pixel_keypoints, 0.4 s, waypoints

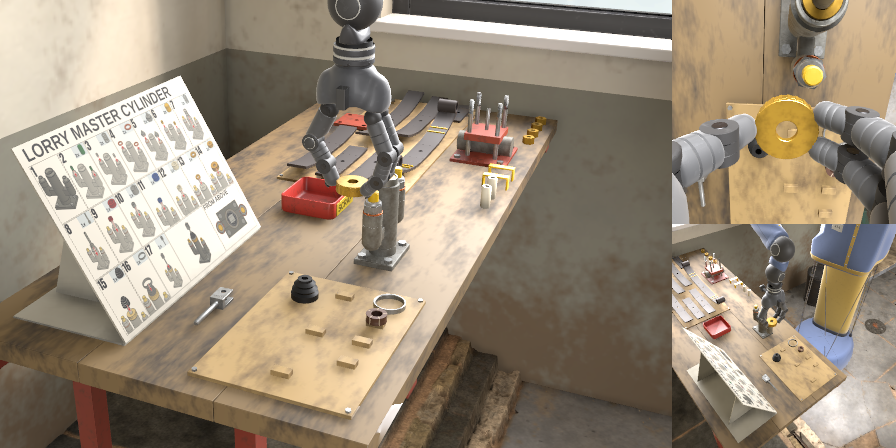R 24 -71 1272, -1 90 45, 92 18 -34, 41, tips 0 -32 176, 15 31 178, -15 31 178. Base. Camera 629, 2 -91 -41

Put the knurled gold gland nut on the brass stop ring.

R545268530529376528557383532t500512496i500490498m500491498 B500500500
